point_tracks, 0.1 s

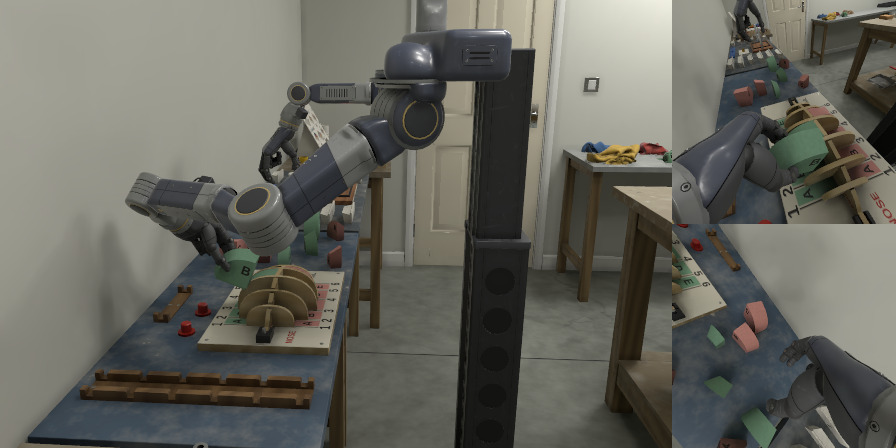R -151 -141 1773, 26 91 33, -93 32 -18, 61, tips 15 9 125, 23 84 125, 6 85 125, -10 40 66, -21 39 60. L -230 79 1308, 50 84 21, -9 28 -95, 34, tips 16 -21 124, 23 -70 126, 6 -70 125, -10 -43 56, -22 -42 51. Base. Camera 553, -1 -96 -27
0: (270.8, 134.9, 1.734)
1: (295.9, 170.2, 1.781)
2: (269.5, 178.8, 1.766)
3: (0.015, 0.009, 0.125)
4: (0.023, 0.084, 0.125)
5: (0.006, 0.085, 0.125)
6: (-0.010, 0.040, 0.066)
7: (-0.021, 0.039, 0.060)
10: (196.7, 212.7, 1.284)
11: (224.2, 264.5, 1.283)
12: (230.6, 255.8, 1.334)
13: (0.016, -0.021, 0.124)
14: (0.023, -0.070, 0.126)
15: (0.006, -0.070, 0.125)
16: (-0.010, -0.043, 0.056)
17: (-0.022, -0.042, 0.051)
base: (0.000, 0.000, 0.000)

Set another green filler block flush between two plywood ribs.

0: (270.8, 134.9, 1.734)
1: (295.9, 170.1, 1.780)
2: (269.5, 178.8, 1.766)
6: (-0.010, 0.041, 0.065)
7: (-0.021, 0.039, 0.059)
10: (198.3, 218.5, 1.287)
11: (227.0, 268.6, 1.294)
12: (231.5, 262.0, 1.332)
13: (0.017, -0.033, 0.122)
14: (0.023, -0.064, 0.124)
15: (0.006, -0.064, 0.124)
17: (-0.021, -0.041, 0.051)
